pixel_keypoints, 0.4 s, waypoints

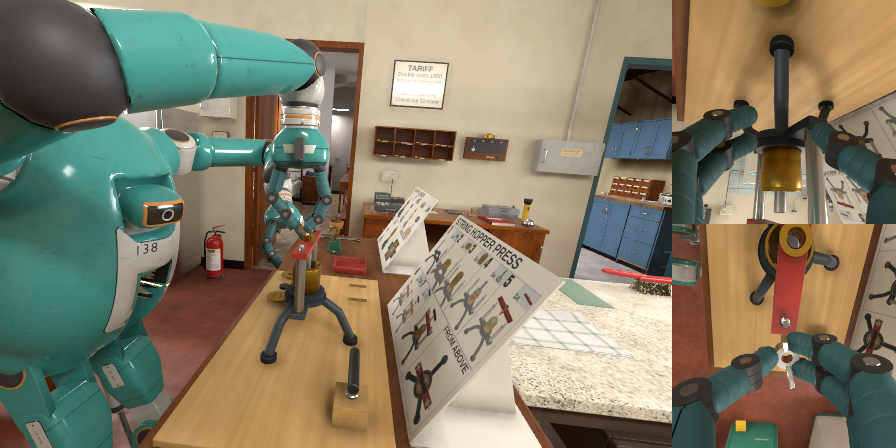R -59 -5 530, -3 97 24, 100 1 8, 7, tips 0 -13 144, 12 9 146, -12 13 147. L -109 82 757, 21 89 -42, 92 -4 38, 40, tips 0 29 146, 12 -28 147, -12 -28 147. Base. Camera 395, 7 -97 -22

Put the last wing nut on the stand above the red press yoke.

R463383498458494499470494498t500516493i500489496m500484493 L443518514462580499440584500t500500500i500501500m500501500 B500500500
